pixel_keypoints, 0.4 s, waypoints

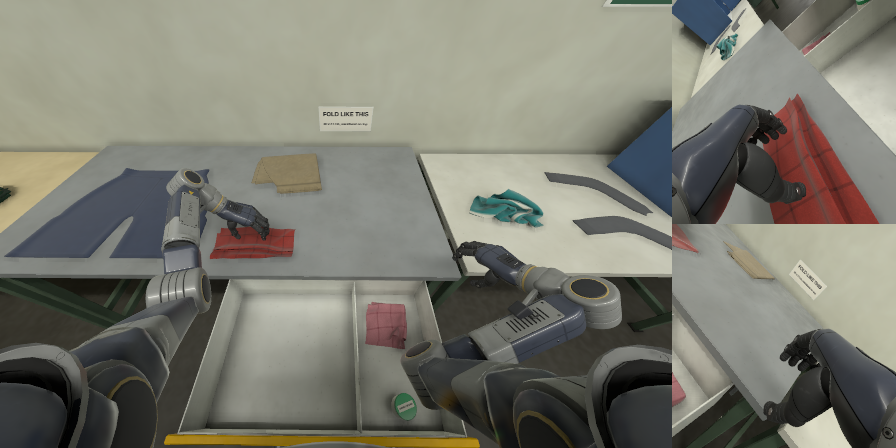R 351 122 605, -13 40 91, -40 -86 32, 60, tips 15 10 124, 21 84 125, 4 85 125, -13 85 122, -28 87 110. L -282 40 743, 2 64 76, -100 1 2, 71, tips 15 -4 124, 21 -90 125, 4 -90 125, -13 -91 121, -27 -92 108. Base. Head 0 50. Camera 1493, 0 -64 -77

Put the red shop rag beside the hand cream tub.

R663549498637589497618544501t500501500i500500500m500500500r500500500l500499500 L401479501399517501429516501t500500500i500500500m500501500r500500500l500500500 B500499500
